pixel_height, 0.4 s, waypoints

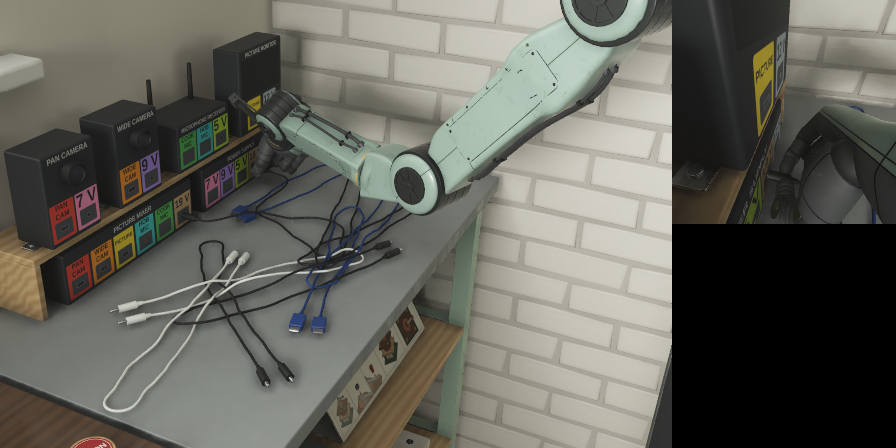R -132 688 1558, -44 85 28, 55 0 84, 0, tips 20 42 129, 25 66 132, 8 54 76, -14 52 67. Base. Camera 707, 1 46 89, 100 -2 0

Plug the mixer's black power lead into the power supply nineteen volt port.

R267171018500500500503t500496500i499505500m500500501r500500501 B500500500
